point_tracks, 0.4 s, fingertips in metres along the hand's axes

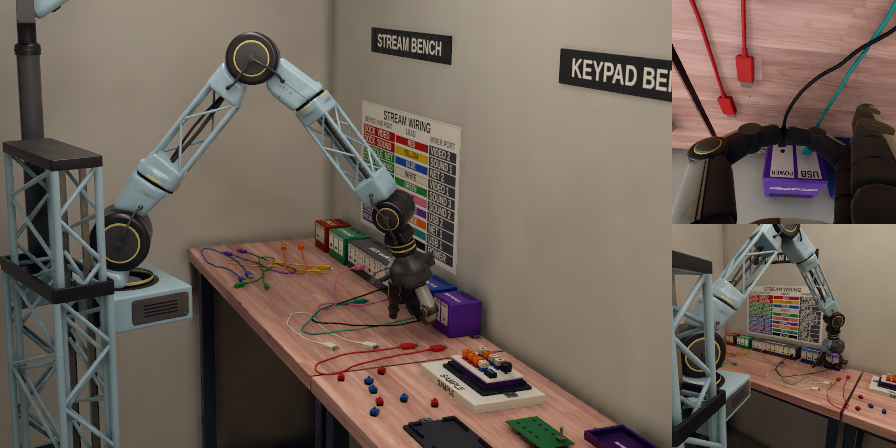R 203 224 2456, 26 91 33, -39 -21 90, 5, tips 0 -16 158, 30 102 174, 0 13 159, -30 94 176. Base. Camera 818, 1 -97 -23
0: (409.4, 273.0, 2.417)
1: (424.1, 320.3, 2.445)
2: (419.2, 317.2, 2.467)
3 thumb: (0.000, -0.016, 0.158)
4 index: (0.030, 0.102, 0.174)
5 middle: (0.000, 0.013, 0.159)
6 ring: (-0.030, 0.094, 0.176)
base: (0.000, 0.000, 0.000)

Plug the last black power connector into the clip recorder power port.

0: (411.7, 272.9, 2.423)
1: (426.4, 319.7, 2.452)
2: (422.5, 317.3, 2.470)
3 thumb: (0.000, 0.001, 0.147)
4 index: (0.030, 0.108, 0.170)
5 middle: (0.000, -0.013, 0.142)
6 ring: (-0.030, 0.094, 0.177)
